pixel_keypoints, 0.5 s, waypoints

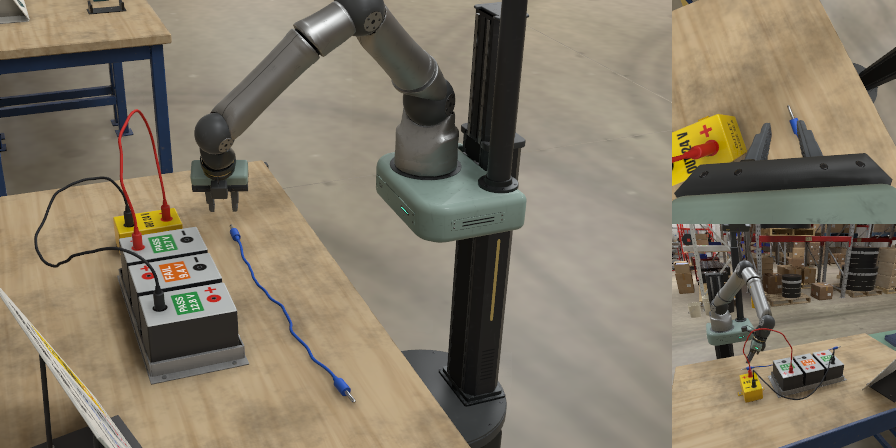R -233 -40 1996, -2 58 81, 100 -1 4, 36. Base. Camera 1824, 0 -89 -46

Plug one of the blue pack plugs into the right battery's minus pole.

R405466490385491496411486502 B500499500
